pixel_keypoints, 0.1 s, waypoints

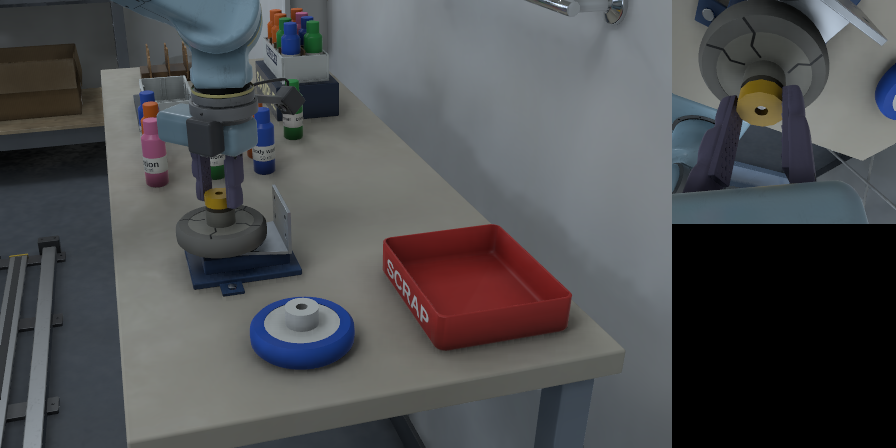R -114 -32 857, 1 90 43, 86 22 -46, 30. Camera 435, 0 -90 -43

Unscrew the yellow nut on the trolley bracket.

R389290507388451494407452519
